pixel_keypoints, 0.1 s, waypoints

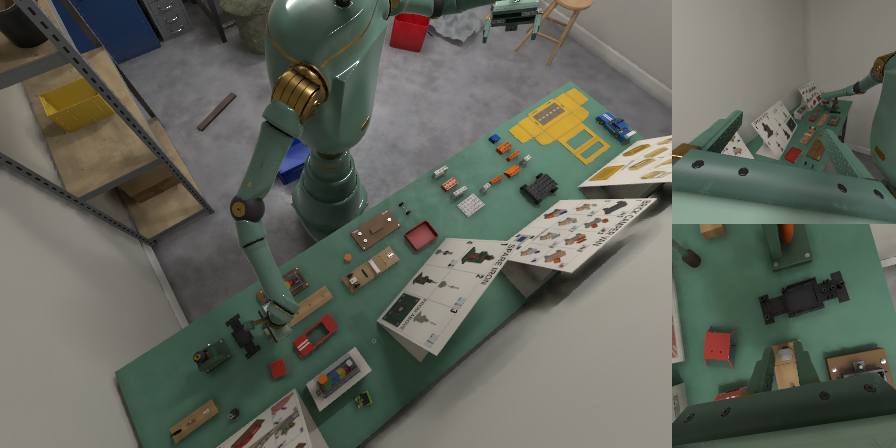R -221 350 977, -37 58 73, -57 -76 31, 27. L 486 -529 842, -33 90 -30, -88 -18 43, 110. Base. Camera 1092, 2 -38 -93

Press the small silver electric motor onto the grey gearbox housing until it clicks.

R441639509436668508429649508 L677175500646221500698215500 B500501500
